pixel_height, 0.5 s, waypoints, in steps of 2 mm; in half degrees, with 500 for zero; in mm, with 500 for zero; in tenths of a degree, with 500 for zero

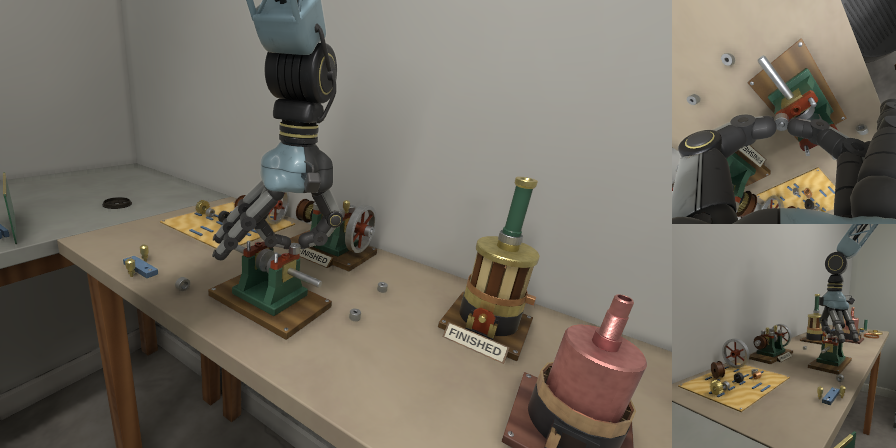R -49 276 593, 0 100 0, -96 0 -28, 12, tips 0 -21 158, 30 119 162, 0 14 160, -30 119 162. Base. Camera 1253, 3 36 93, 100 -9 0

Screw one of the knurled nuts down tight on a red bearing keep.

R293244489500616500488t500504498i500485510m500492496r500485510 B500500500
